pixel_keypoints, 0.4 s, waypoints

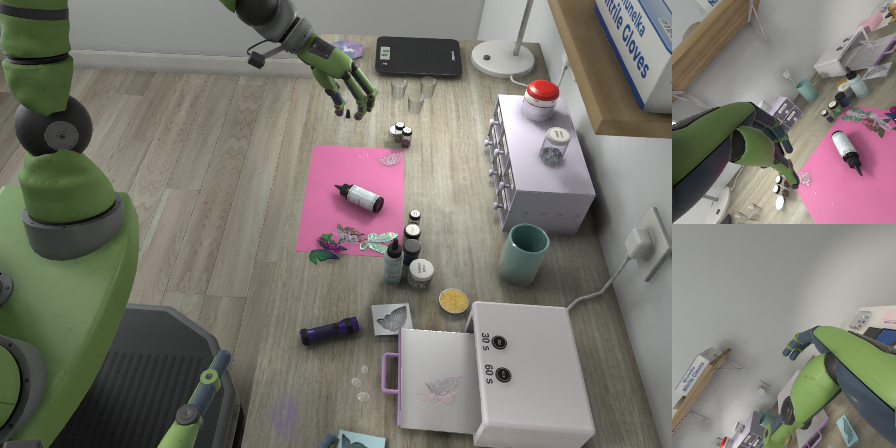R -63 170 512, 64 -53 55, 77 48 -42, 118, tips 15 -28 141, 23 110 144, 6 110 144. L 24 -216 1023, 33 57 75, -84 -18 51, 31, tips 15 -18 147, 23 -63 144, 6 -64 143. Camera 790, 0 -66 -76

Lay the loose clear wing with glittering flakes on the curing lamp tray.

R332890500 L550284551537344552557366554t500500500i500500500m500500500
